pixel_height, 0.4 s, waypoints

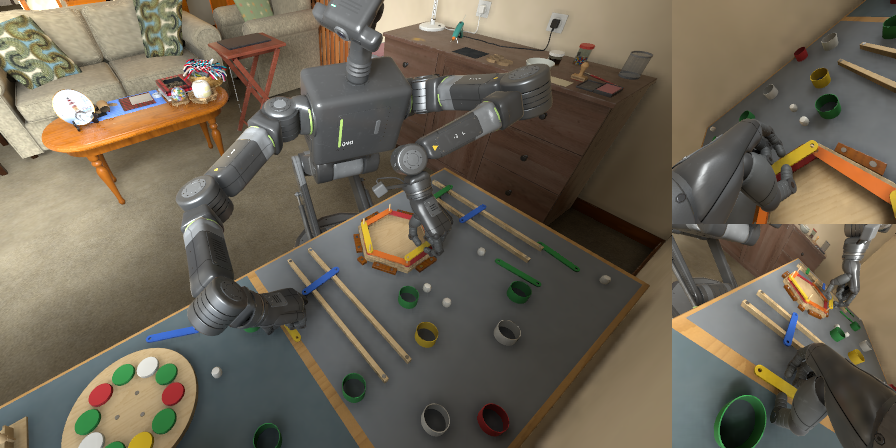R -125 641 346, 0 100 0, 80 0 60, 13, tips 17 27 106, 17 66 107, 6 44 74, -10 40 66, -21 39 59. L 196 598 511, -3 100 -3, -60 0 80, 4, tips 18 -32 107, 19 -59 107, 7 -44 65, -11 -42 57, -22 -41 52. Base. Camera 637, -2 70 71, 100 3 0

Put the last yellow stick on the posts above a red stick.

R286321000500502500492t500505500i500493500m500500500r500500500l500500500 L421253021502500497497t500499500i500502499m500500500r500500500l500500500 B500500500
